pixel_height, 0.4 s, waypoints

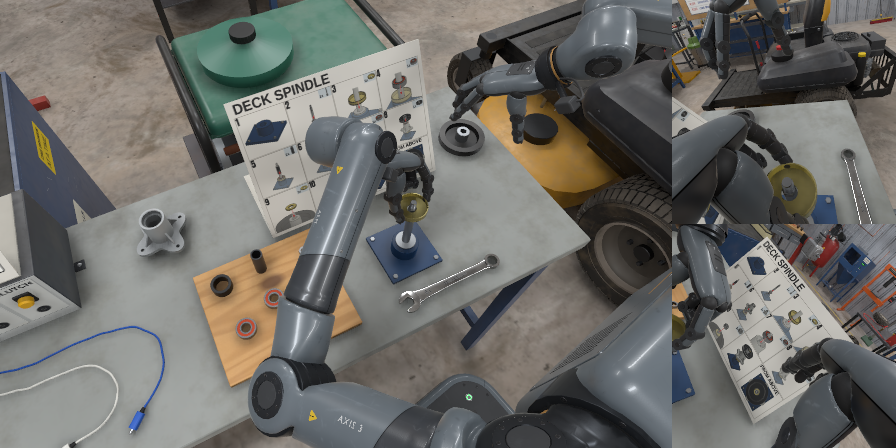R 267 575 566, -1 100 1, -83 -1 55, 96, tips 17 -13 122, 29 106 123, 6 107 125, -18 107 121. L 130 651 443, 29 90 -32, -66 -5 -75, 34, tips 16 -10 124, 26 -76 125, 6 -45 63, -14 -43 56. Base. Camera 822, -1 85 52, 100 1 0

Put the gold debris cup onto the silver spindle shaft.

R486123248 L412205163504500502485t503479498i498519495m500500500r500500500 B500500500
